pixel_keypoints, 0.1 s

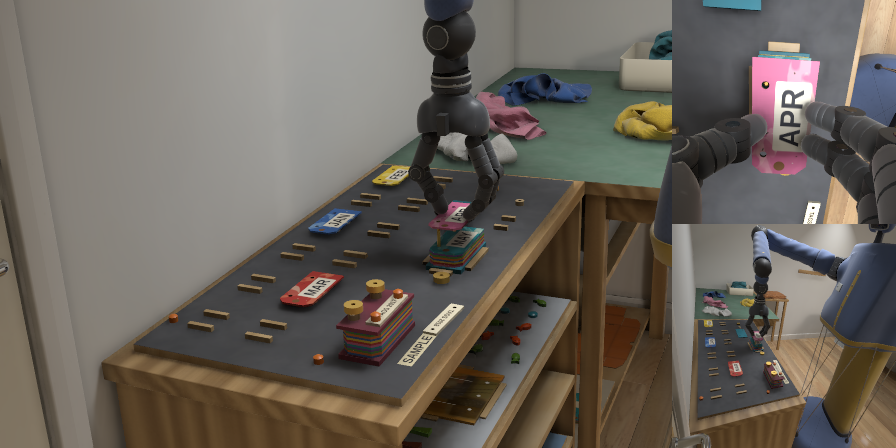R 187 -33 1493, 8 93 35, 89 9 -45, 30, tips 0 -26 177, 15 27 178, -15 26 179. Base. Camera 617, -6 -93 -36

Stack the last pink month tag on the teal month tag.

R616360501608469499630472503t500511497i500493498m500490497 B500500500
